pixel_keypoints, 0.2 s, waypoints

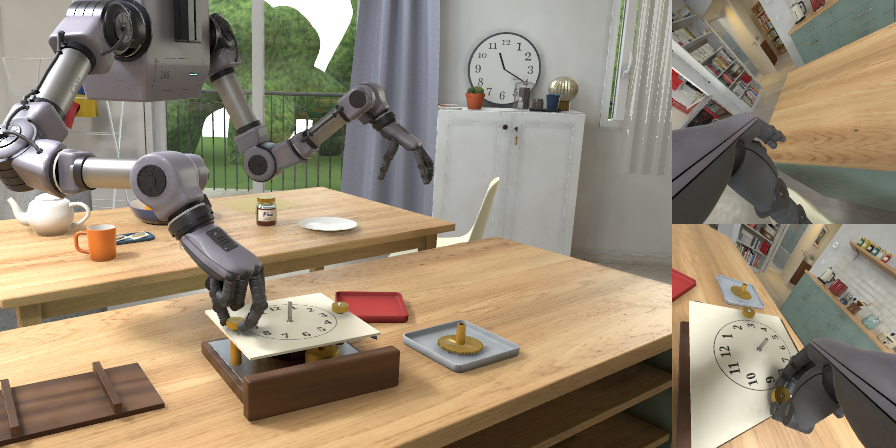R -143 135 958, -3 97 23, 93 11 -34, 17, tips 15 31 124, 22 63 125, 5 62 124, -12 41 57, -27 39 53. L 172 -118 1698, -2 97 23, -95 -9 29, 96, tips 15 12 123, 26 -105 124, 5 -106 125, -16 -106 122, -40 -102 103. Base. Camera 1301, 2 -97 -23

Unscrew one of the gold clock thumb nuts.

R399518498391639492407639506t502521492i499490496m500490496r500500500l500501498 L569358500544427500589432500 B500500500
